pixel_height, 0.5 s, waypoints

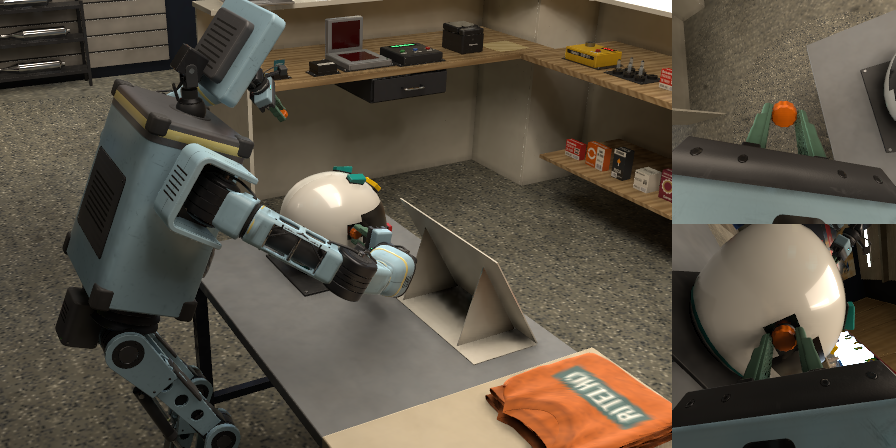R 63 979 2042, -49 -1 87, 17 -98 9, 30. L -166 773 2475, 46 79 41, 6 44 -90, 30. Base. Camera 1139, 0 42 91, 100 0 0

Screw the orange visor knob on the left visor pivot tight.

R357234160500500500515 L280112366500500500487 B500500500
